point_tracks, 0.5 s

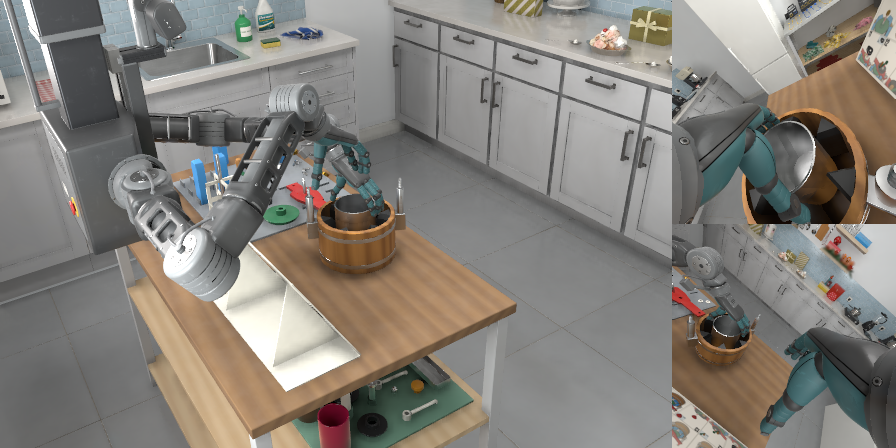R 2 -103 1427, 6 86 51, 76 -37 54, 96, tips 15 -12 123, 21 106 124, 4 106 125, -13 107 122. L 47 -47 1804, 6 86 51, -77 -29 56, 96, tips 15 24 116, 21 -118 117, 4 -119 118, -12 -119 114. Base. Camera 1035, -6 -86 -51
0: (332.7, 121.5, 1.366)
1: (314.8, 183.6, 1.396)
2: (356.2, 165.5, 1.458)
3: (0.015, -0.012, 0.123)
4: (0.021, 0.106, 0.124)
5: (0.004, 0.106, 0.125)
6: (-0.013, 0.107, 0.122)
10: (350.6, 165.2, 1.743)
11: (335.9, 199.8, 1.837)
12: (370.0, 211.5, 1.771)
13: (0.015, 0.024, 0.116)
14: (0.021, -0.118, 0.117)
15: (0.004, -0.119, 0.118)
16: (-0.012, -0.119, 0.114)
base: (0.000, 0.000, 0.000)

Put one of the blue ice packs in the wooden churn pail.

0: (332.7, 121.4, 1.366)
1: (314.8, 183.5, 1.396)
2: (356.2, 165.5, 1.458)
10: (350.2, 152.9, 1.725)
11: (335.4, 188.4, 1.819)
12: (369.9, 199.8, 1.754)
13: (0.015, 0.025, 0.116)
15: (0.004, -0.119, 0.117)
